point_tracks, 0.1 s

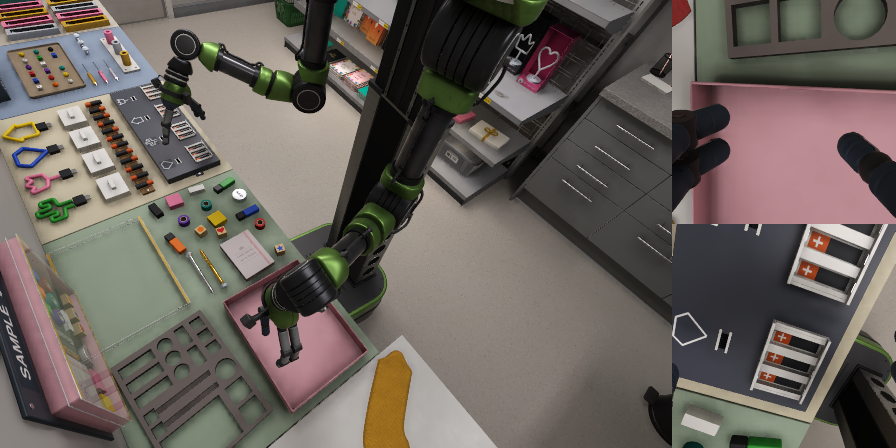R -462 -295 1080, -16 57 80, 44 -68 58, 126, tips 0 -75 146, 12 74 147, -12 74 147. L -129 255 758, -18 83 52, -59 -52 62, 65, tips 0 42 145, 12 -41 147, -12 -41 147. Base. Camera 1730, 16 -57 -80
0: (174.4, 91.1, 0.983)
1: (165.0, 138.8, 1.038)
2: (198.4, 113.4, 1.122)
3: (0.000, -0.075, 0.146)
4: (0.012, 0.074, 0.147)
5: (-0.012, 0.074, 0.147)
10: (280.1, 302.5, 0.695)
11: (264.8, 328.8, 0.784)
12: (284.5, 358.0, 0.731)
13: (0.000, 0.042, 0.145)
14: (0.012, -0.041, 0.147)
15: (-0.012, -0.041, 0.147)
base: (0.000, 0.000, 0.000)

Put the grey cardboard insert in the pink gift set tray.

0: (174.3, 91.1, 0.984)
1: (165.0, 138.8, 1.038)
2: (198.4, 113.4, 1.122)
10: (252.4, 323.0, 0.665)
11: (239.8, 335.5, 0.768)
12: (270.5, 362.3, 0.739)
13: (0.000, 0.044, 0.145)
14: (0.012, -0.043, 0.147)
15: (-0.012, -0.043, 0.147)
